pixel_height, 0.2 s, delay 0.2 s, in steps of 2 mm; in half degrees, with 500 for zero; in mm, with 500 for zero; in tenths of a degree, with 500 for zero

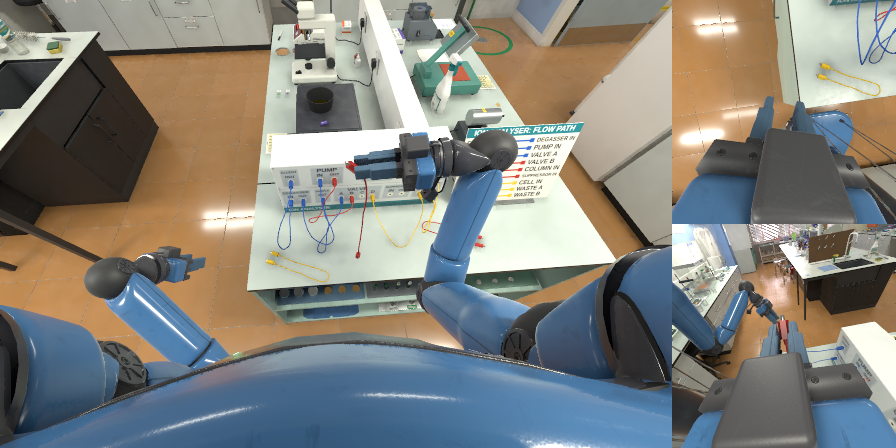R 46 351 325, -98 17 1, 1 -5 100, 14. L -387 643 256, 11 87 49, 97 0 -22, 30. Base. Camera 1670, 0 86 50, 100 0 0

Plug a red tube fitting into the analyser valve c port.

R358175645500500500486 L193260513 B500500500
